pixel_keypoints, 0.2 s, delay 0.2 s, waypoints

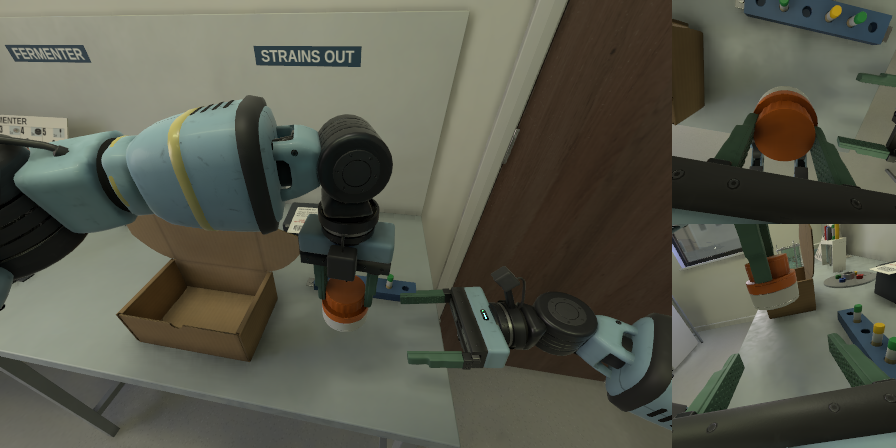R 122 164 415, -98 9 18, 10 -59 80, 94. L 14 102 377, 0 81 59, 98 12 -16, 57. Base. Head 0 36. Camera 1275, 0 -81 -59

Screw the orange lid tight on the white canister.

R653648499579702501569606500 L469498509493585552454606463 B500500500
